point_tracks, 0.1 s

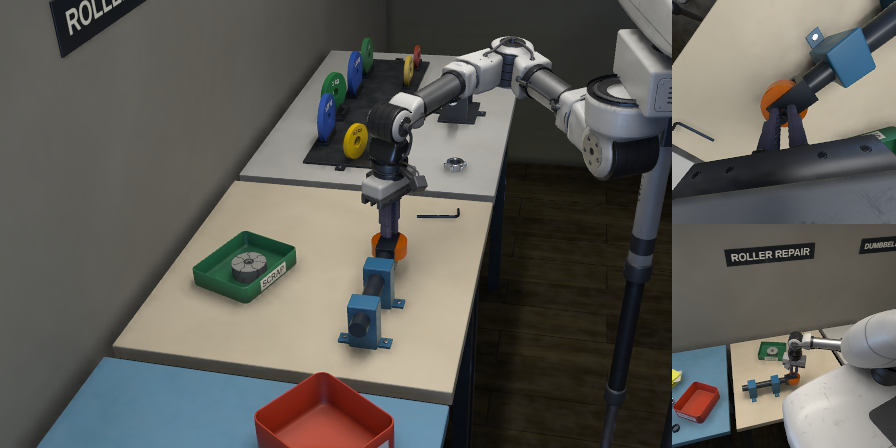R 103 9 1680, 3 86 51, -66 40 -64, 11. Base. Camera 984, -5 -86 -52
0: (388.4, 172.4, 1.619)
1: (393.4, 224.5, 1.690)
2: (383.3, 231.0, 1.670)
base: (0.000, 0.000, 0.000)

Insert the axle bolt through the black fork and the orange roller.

0: (389.1, 172.8, 1.619)
1: (393.3, 227.1, 1.683)
2: (383.7, 229.1, 1.677)
